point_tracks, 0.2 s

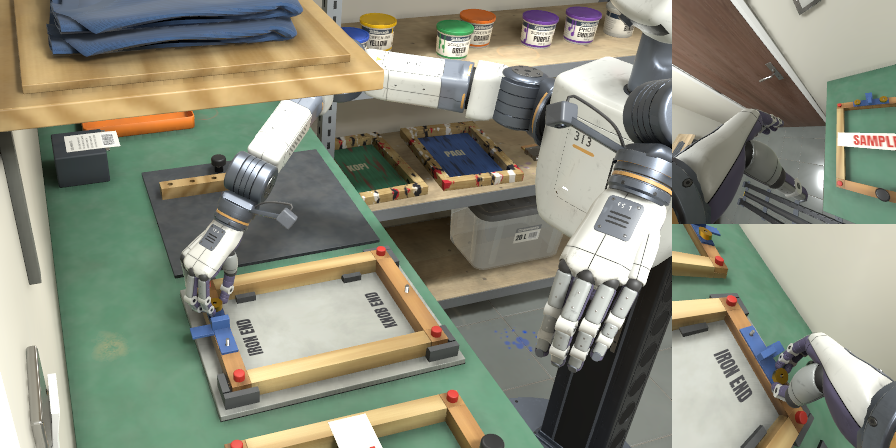R -205 133 1331, -4 83 55, -65 40 -65, 20, tips 15 28 124, 24 62 126, 6 64 125, -10 40 65, -21 39 60. L 240 95 800, -5 83 56, 59 -43 69, 96, tips 15 12 123, 21 -106 124, 4 -106 125, -13 -107 122, -28 -104 102. Base. Camera 924, 5 -83 -56
0: (210.7, 243.3, 1.264)
1: (222.7, 295.9, 1.344)
2: (204.9, 306.9, 1.318)
3: (0.015, 0.028, 0.124)
4: (0.024, 0.062, 0.126)
5: (0.006, 0.064, 0.125)
6: (-0.010, 0.040, 0.065)
7: (-0.021, 0.039, 0.060)
10: (599.4, 218.4, 0.733)
11: (592.1, 289.0, 0.840)
12: (548.6, 347.1, 0.760)
13: (0.015, 0.012, 0.123)
14: (0.021, -0.106, 0.124)
15: (0.004, -0.106, 0.125)
16: (-0.013, -0.107, 0.122)
17: (-0.028, -0.104, 0.102)
base: (0.000, 0.000, 0.000)

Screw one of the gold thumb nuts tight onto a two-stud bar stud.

0: (210.5, 243.4, 1.264)
1: (220.0, 299.6, 1.336)
2: (207.1, 303.5, 1.325)
3: (0.017, 0.038, 0.122)
4: (0.023, 0.058, 0.124)
5: (0.006, 0.058, 0.123)
6: (-0.010, 0.040, 0.063)
7: (-0.020, 0.039, 0.057)
10: (599.2, 218.6, 0.733)
11: (591.9, 289.2, 0.840)
12: (548.4, 347.3, 0.760)
